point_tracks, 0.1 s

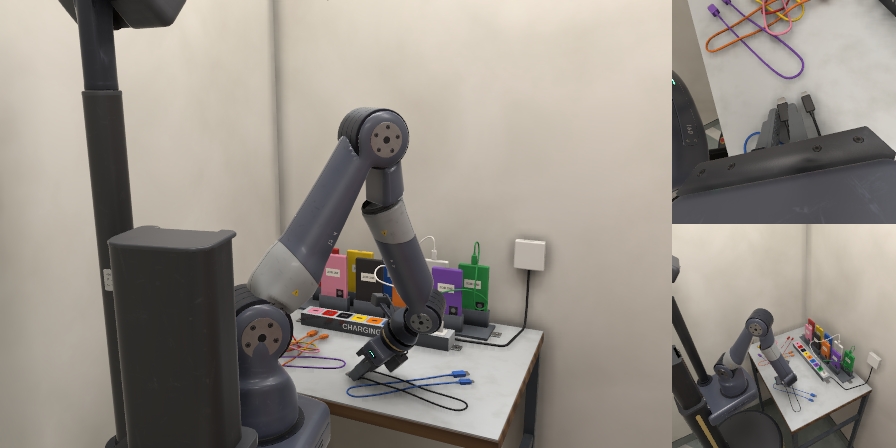R 46 301 1255, -52 64 56, 60 -18 78, 15. Base. Camera 590, -1 -97 -22
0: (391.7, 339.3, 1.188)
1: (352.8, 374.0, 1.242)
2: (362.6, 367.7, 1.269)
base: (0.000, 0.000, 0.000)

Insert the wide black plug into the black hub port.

0: (393.6, 327.4, 1.183)
1: (356.6, 361.4, 1.242)
2: (362.3, 357.9, 1.258)
